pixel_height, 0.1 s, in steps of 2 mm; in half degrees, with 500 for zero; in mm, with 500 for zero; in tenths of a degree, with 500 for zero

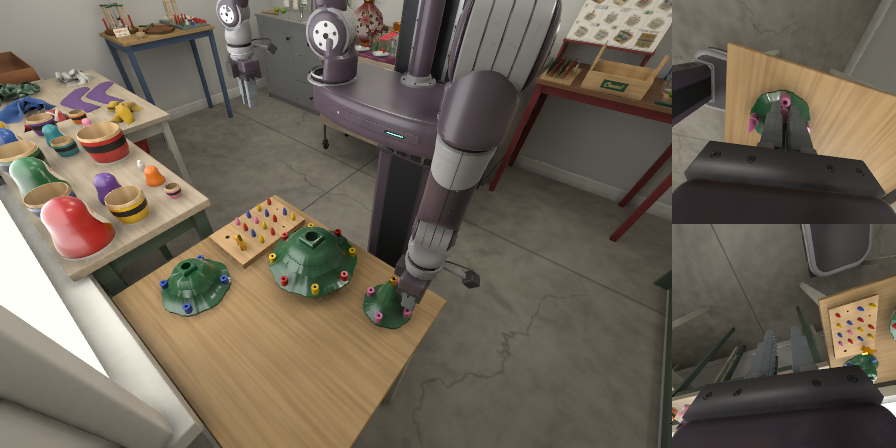R -254 376 907, 0 100 0, 67 0 -74, 22. L 170 580 352, 0 100 1, -57 1 -82, 12. Base. Camera 1429, 1 70 71, 100 -1 0

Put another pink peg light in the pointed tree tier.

R249100527 L409302422500500500497 B500500500
